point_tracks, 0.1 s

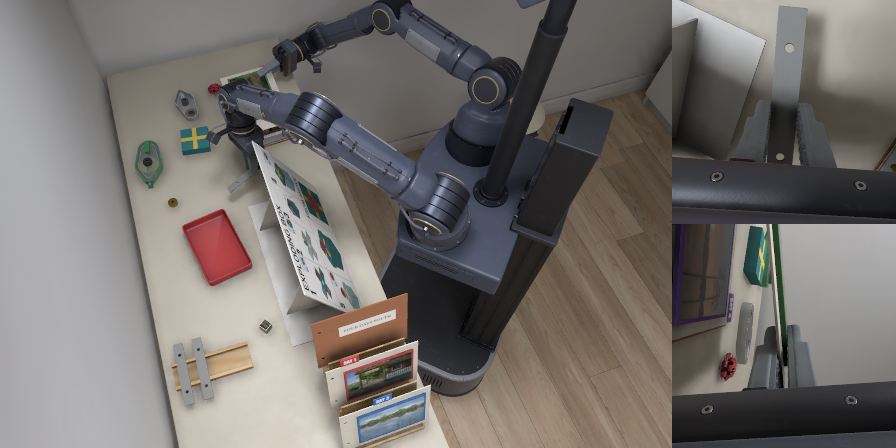R -221 -440 1806, -76 59 -28, 9 -33 -94, 5. L -224 -149 1621, 6 71 70, -58 -55 60, 21. Base. Camera 1394, 0 -52 -85
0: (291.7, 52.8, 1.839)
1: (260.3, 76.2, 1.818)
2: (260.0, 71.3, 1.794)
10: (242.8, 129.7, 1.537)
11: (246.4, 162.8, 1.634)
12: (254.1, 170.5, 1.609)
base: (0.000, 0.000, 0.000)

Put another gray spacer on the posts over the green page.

0: (291.8, 52.8, 1.839)
1: (260.2, 75.6, 1.815)
2: (260.1, 71.8, 1.796)
10: (262.8, 117.2, 1.563)
11: (260.8, 150.9, 1.655)
12: (264.1, 155.3, 1.644)
